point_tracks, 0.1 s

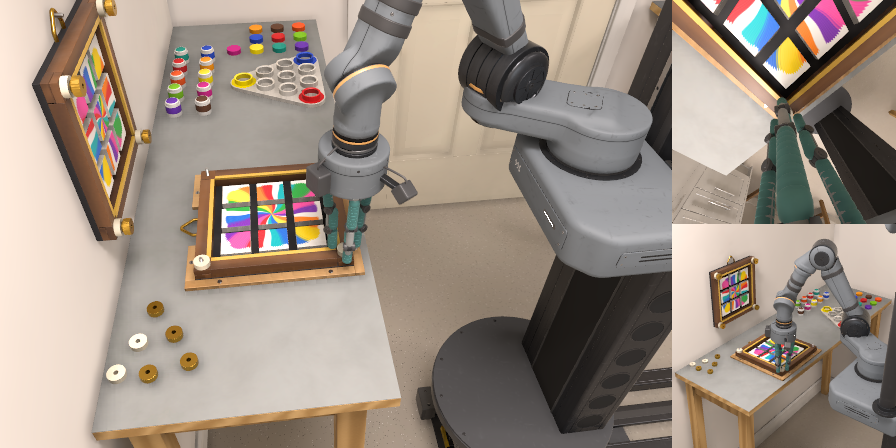R 15 34 913, -5 73 69, -12 -69 72, 30. Camera 700, 0 -72 -69
0: (349.5, 187.0, 0.831)
1: (346.5, 255.0, 0.895)
2: (342.5, 233.2, 0.931)

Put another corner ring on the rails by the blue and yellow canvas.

0: (349.5, 187.1, 0.831)
1: (346.9, 257.1, 0.892)
2: (342.1, 231.3, 0.934)
